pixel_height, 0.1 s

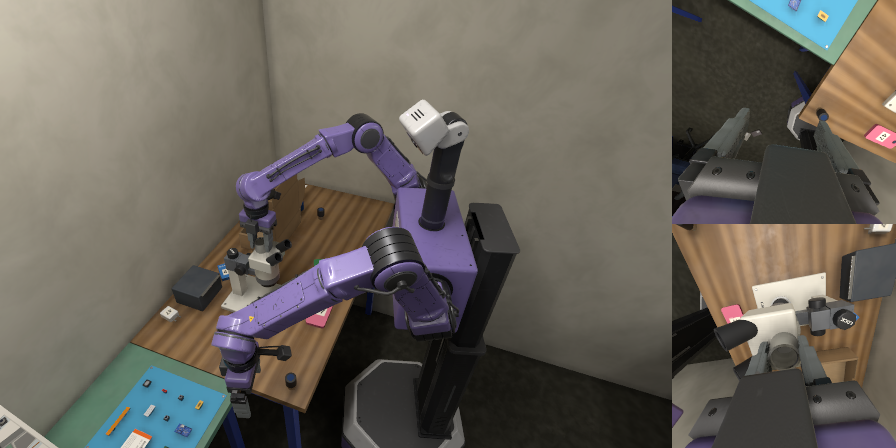R -211 808 885, 0 100 -1, -94 0 33, 40. L -180 857 454, 0 100 0, 6 0 100, 94. Base. Camera 1084, 1 63 77, 100 -2 0

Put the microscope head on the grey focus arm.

R261243279499500499512 L249389227500500500500 B500500500
